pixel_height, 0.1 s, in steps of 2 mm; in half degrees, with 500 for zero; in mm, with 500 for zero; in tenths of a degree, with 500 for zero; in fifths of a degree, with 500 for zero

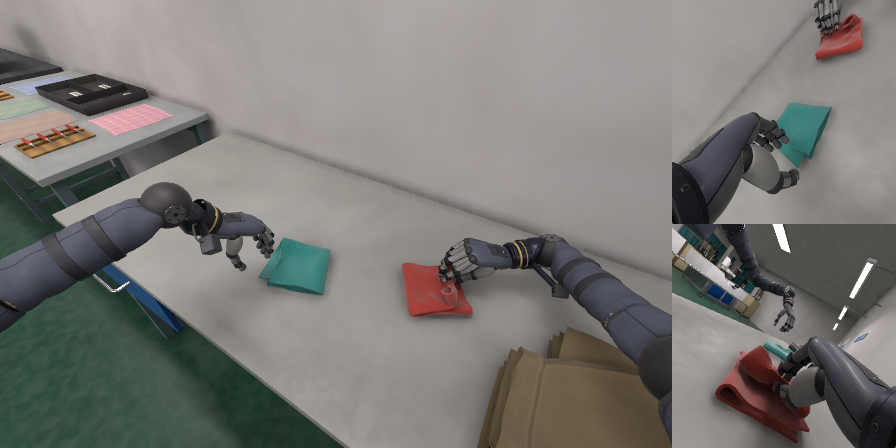R 258 542 418, -67 74 0, -74 -67 0, 5, tips 16 34 124, 22 55 126, 4 54 127, -13 48 122, -28 49 109. L -178 480 422, 1 100 0, -74 1 -67, 42, tips 15 -18 124, 21 -75 126, 4 -75 126, -13 -76 122, -27 -78 109. Base. Head 0 42. Camera 1387, 0 67 74, 100 0 0

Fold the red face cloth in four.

R447276423500500495495t501514496i499492497m500497498r500504500l499503501 L253257454500500500499t500500500i500500500m500500500r500500500l500500500 B500500500
